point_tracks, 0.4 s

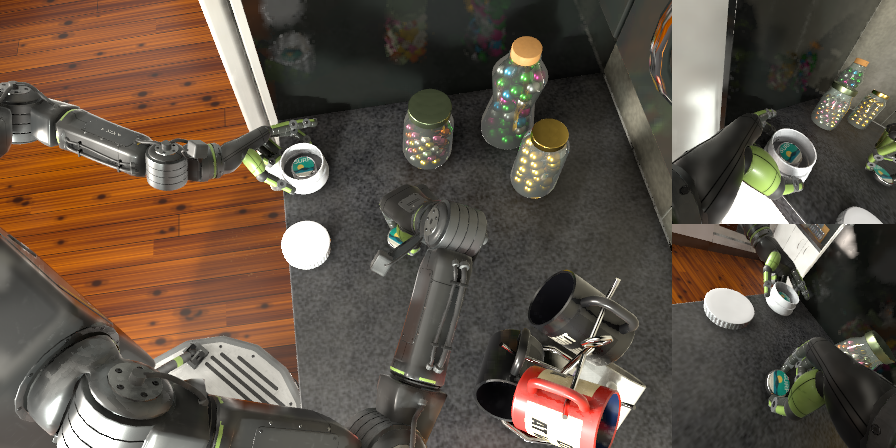R 105 17 1010, 8 43 90, -50 -77 41, 25, tips 15 17 124, 15 70 125, 7 45 64, -10 41 57, -21 41 52. L -67 -98 1082, 84 47 28, -39 87 -30, 92, tips 16 -8 125, 25 -134 107, 6 -95 125, -10 -41 58, -21 -40 53. Camera 942, -9 -44 -90
0: (400.0, 199.6, 0.902)
1: (406.8, 244.1, 1.001)
2: (391.9, 222.7, 1.019)
3: (0.015, 0.017, 0.124)
4: (0.015, 0.070, 0.125)
5: (0.007, 0.045, 0.064)
6: (-0.010, 0.041, 0.057)
7: (-0.021, 0.041, 0.052)
10: (236.3, 132.7, 1.048)
11: (283.7, 194.7, 1.065)
12: (309.4, 140.9, 1.098)
13: (0.016, -0.008, 0.125)
14: (0.025, -0.134, 0.107)
15: (0.006, -0.095, 0.125)
16: (-0.010, -0.041, 0.058)
17: (-0.021, -0.040, 0.053)

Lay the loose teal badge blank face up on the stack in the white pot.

0: (399.9, 198.8, 0.899)
1: (404.2, 239.9, 1.001)
2: (394.1, 225.4, 1.014)
3: (0.015, 0.029, 0.123)
4: (0.016, 0.058, 0.122)
5: (0.007, 0.045, 0.062)
6: (-0.011, 0.043, 0.055)
7: (-0.021, 0.042, 0.051)
10: (236.4, 132.9, 1.048)
11: (285.6, 191.1, 1.067)
12: (307.9, 144.4, 1.096)
13: (0.015, -0.024, 0.124)
15: (0.006, -0.078, 0.124)
16: (-0.010, -0.041, 0.059)
17: (-0.021, -0.040, 0.054)
